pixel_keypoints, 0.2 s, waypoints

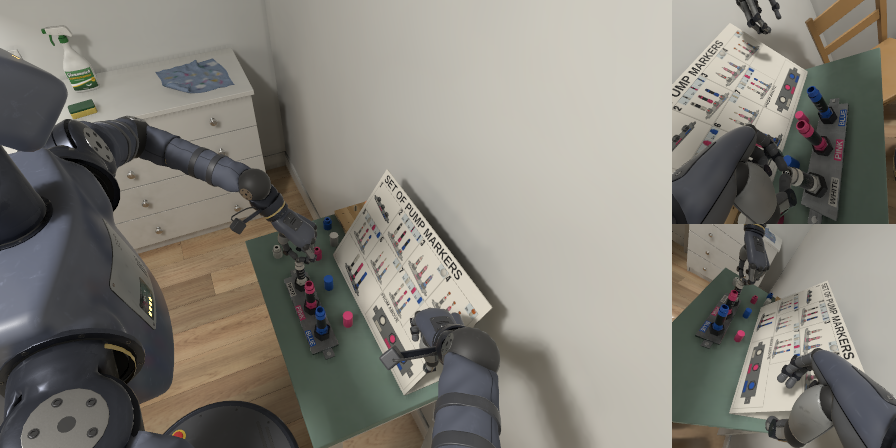R 160 231 772, 3 68 73, -8 -73 68, 45, tips 15 16 124, 23 77 125, 6 77 125, -10 40 66, -22 40 60. L -88 88 1035, 2 68 73, -90 -30 31, 0, tips 18 -35 106, 19 -54 108, 7 -44 64, -10 -42 57, -21 -41 52. Camera 929, -3 -68 -73

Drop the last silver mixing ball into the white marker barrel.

R595636500t500500500i500500500m500500500r500500500l500500499 L459503499459549500468554498t500502500i500498500m500500500r500501501l500500500
